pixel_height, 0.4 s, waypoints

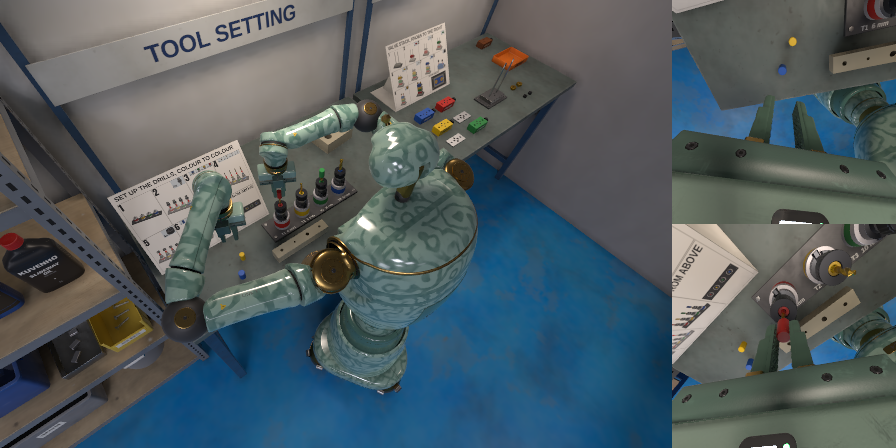R -126 872 700, 0 100 1, 98 0 20, 15. L -243 827 498, 0 100 0, 97 0 26, 24. Base. Camera 1069, 6 83 56, 100 -7 0

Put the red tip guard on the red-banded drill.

R278194186500500500485 L228235242
